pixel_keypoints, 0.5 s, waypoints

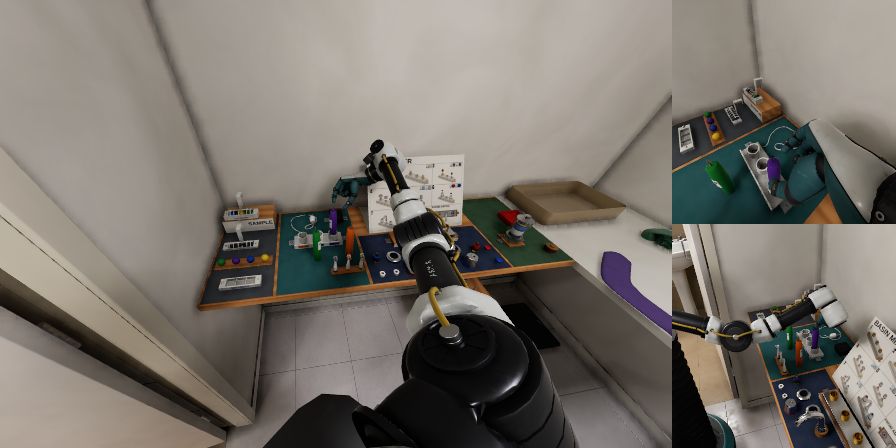R 15 -77 802, -43 87 24, -68 -48 54, 25, tips 15 19 124, 15 75 126, 7 44 74, -10 40 66, -22 39 59. Base. Head -44 39. Camera 636, 1 -77 -64

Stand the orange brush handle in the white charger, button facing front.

R532432463528487451513478449t500499500i500500500m500500501r500500500l500500500 B500500500 E501500
